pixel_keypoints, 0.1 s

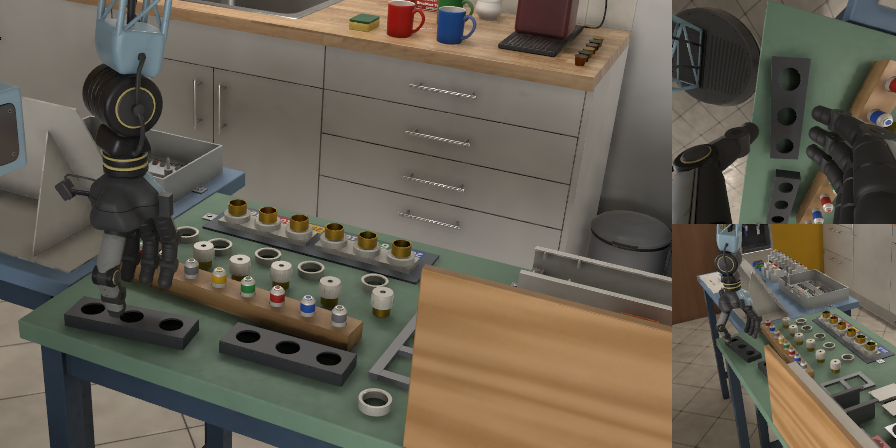R -290 88 1344, -5 90 43, 27 -40 88, 68, tips 0 -46 175, 30 45 178, 0 45 178, -30 45 178. Camera 742, 5 -90 -43

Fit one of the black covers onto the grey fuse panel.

R291483504279620503309575505t500499500i500500500m500500500r500500500
